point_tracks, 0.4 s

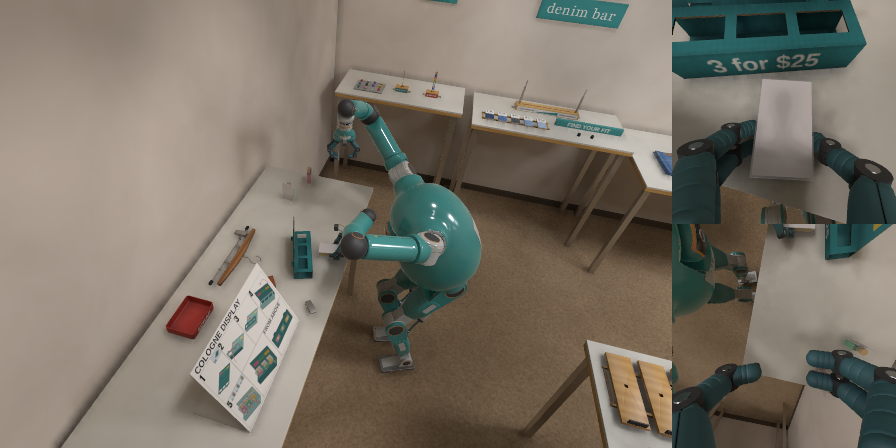R 30 -291 1818, -5 74 67, -100 -1 -6, 42, tips 0 -30 129, 12 29 130, -12 29 131. L -7 113 1792, -57 60 57, 5 -66 75, 53, tips 0 35 145, 12 -35 147, -12 -35 147. Base. Camera 1307, 6 -74 -67
0: (343.6, 132.5, 1.738)
1: (349.0, 156.9, 1.820)
2: (334.8, 156.6, 1.816)
3: (0.000, -0.030, 0.129)
4: (0.012, 0.029, 0.130)
5: (-0.012, 0.029, 0.131)
10: (349.8, 232.9, 1.724)
11: (333.9, 243.2, 1.819)
12: (333.0, 255.2, 1.765)
13: (0.000, 0.035, 0.145)
14: (0.012, -0.035, 0.147)
15: (-0.012, -0.035, 0.147)
base: (0.000, 0.000, 0.000)

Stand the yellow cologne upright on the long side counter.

0: (343.5, 132.6, 1.738)
1: (349.0, 156.9, 1.820)
2: (334.7, 156.7, 1.816)
10: (350.2, 229.3, 1.710)
11: (334.1, 241.0, 1.800)
12: (333.4, 250.5, 1.757)
13: (0.000, 0.023, 0.143)
14: (0.012, -0.025, 0.145)
15: (-0.012, -0.026, 0.146)
